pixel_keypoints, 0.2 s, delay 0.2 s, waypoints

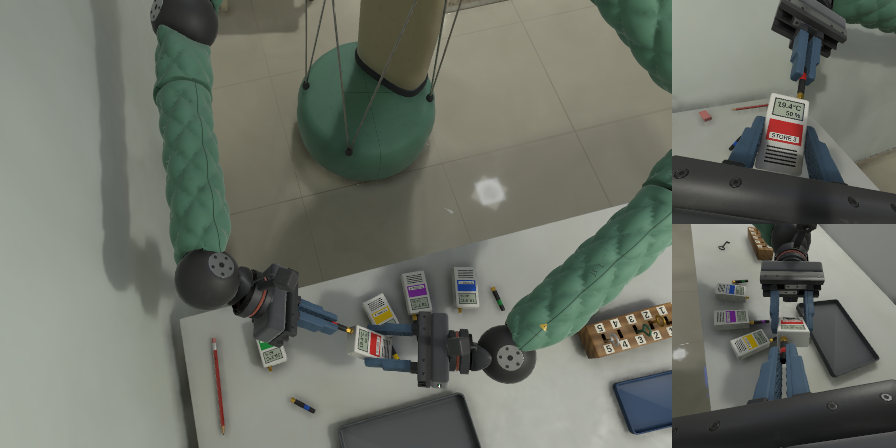R -12 158 737, 79 40 47, 3 73 -68, 7. L 62 201 767, -98 -1 20, 12 -84 52, 44. Camera 923, 0 -32 -95

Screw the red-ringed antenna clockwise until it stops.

R427610499494637487488653512 L610687500538656496535705503
